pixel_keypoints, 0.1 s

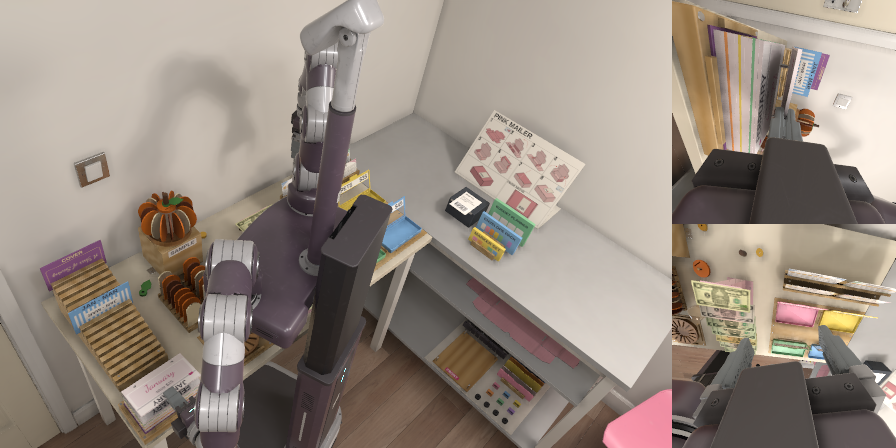R -102 -244 1710, -14 69 71, 43 -60 67, 94. L -414 428 1353, -70 -43 57, -1 -79 -61, 3. Base. Camera 1434, 13 -69 -71

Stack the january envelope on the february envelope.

R471337500 L362799503334752505336757501 B500500500
